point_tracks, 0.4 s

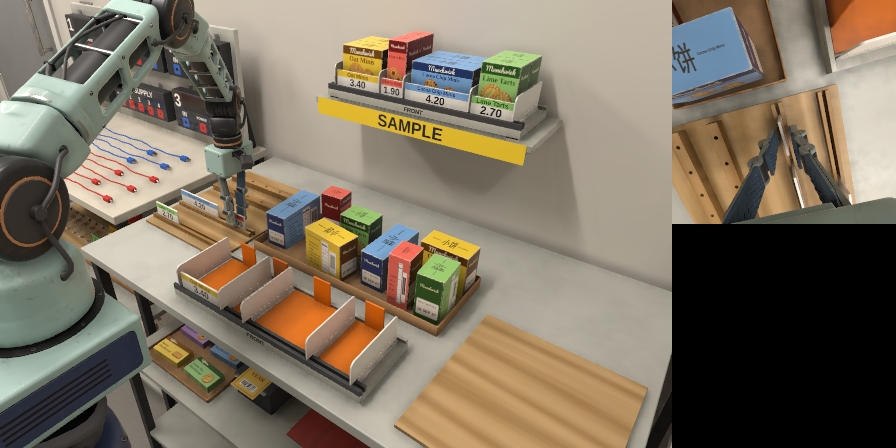R -242 -24 1213, -1 86 52, -61 41 -68, 22. Base. Camera 665, -1 -85 -52
0: (230.1, 168.0, 1.151)
1: (241.5, 209.9, 1.228)
2: (228.6, 216.7, 1.199)
base: (0.000, 0.000, 0.000)

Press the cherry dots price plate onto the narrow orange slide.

0: (230.3, 168.9, 1.153)
1: (238.3, 212.4, 1.221)
2: (232.2, 215.7, 1.208)
